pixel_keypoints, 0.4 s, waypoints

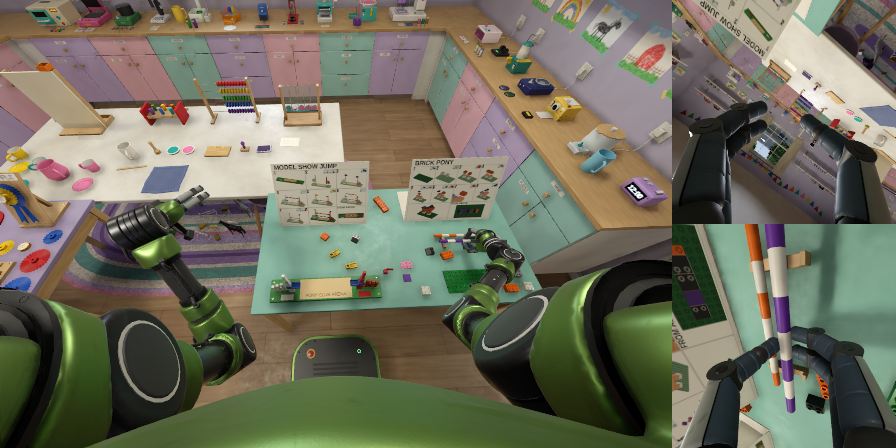R 576 73 987, -2 7 100, 3 100 -7, 9, tips 0 -12 145, 12 14 146, -12 14 146. L -419 -81 673, 17 -51 84, -83 39 41, 36, tips 0 27 146, 12 -26 147, -12 -26 146. Base. Head -2 58. Camera 1694, 0 -53 -85

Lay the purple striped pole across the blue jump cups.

R625498500602490489601495492t500511496i500490497m500490497 L328487500355465503367451497t500500500i500500500m500500500 B500500500 E499500
